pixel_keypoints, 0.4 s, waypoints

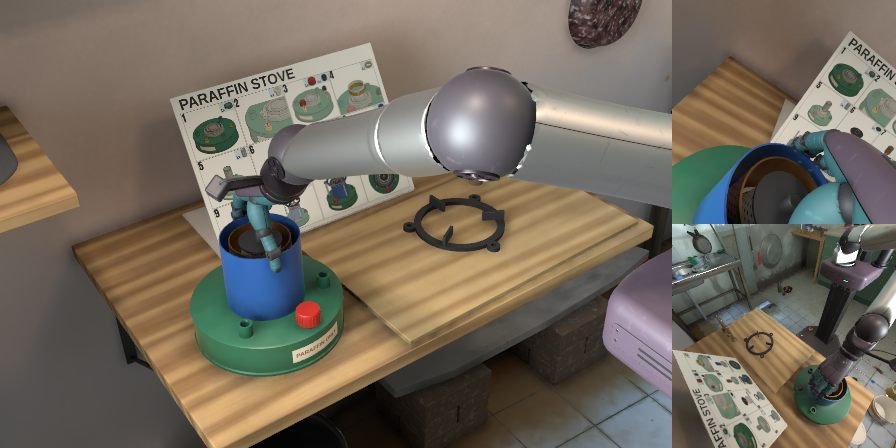R -118 26 1234, -2 82 58, -47 -52 72, 96, tips 16 -22 117, 21 112 121, 4 109 124, -12 105 122, -28 104 102. Base. Camera 868, -4 -83 -56

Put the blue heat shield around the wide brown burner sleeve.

R418422500437555499406495500t499500500i500499500m500499500r500499500 B500500500
